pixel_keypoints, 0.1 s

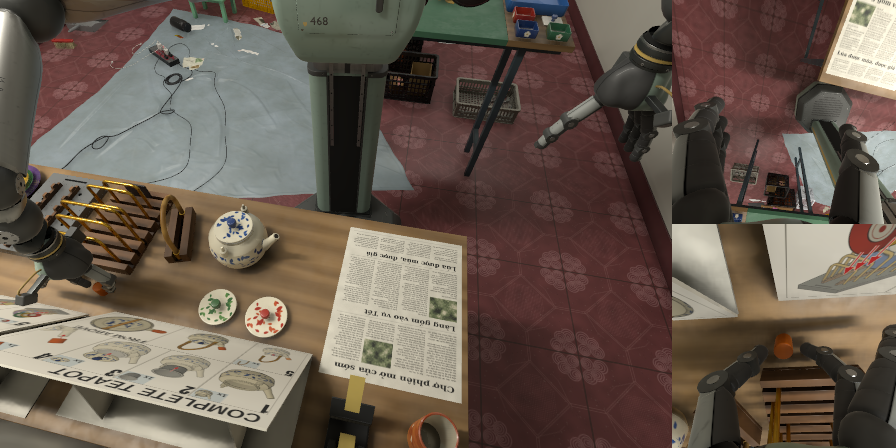R -500 127 735, 1 57 82, -98 -15 11, 37, tips 0 -28 145, 23 103 129, 0 27 146, -23 103 129. L 434 -140 605, 0 57 82, -100 -4 3, 126, tips 0 76 145, 23 -74 147, 0 -74 147, -23 -74 147. Base. Camera 1506, 0 -57 -82

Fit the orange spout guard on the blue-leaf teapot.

R226548507277594505249587506t500500500i500500500m500500500r500501500 L799282500707375500793379500 B500500500
